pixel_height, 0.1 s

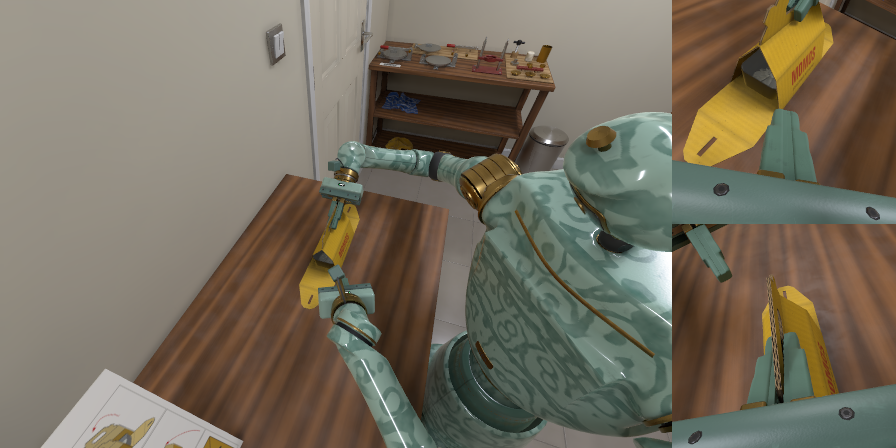R -15 604 561, -28 49 -83, -95 0 31, 3. L 7 615 395, -10 50 86, 99 1 10, 0. Base. Camera 712, -1 73 68, 100 1 0

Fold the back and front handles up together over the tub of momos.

R331221115500500500501 L330289089500498500500 B500500500
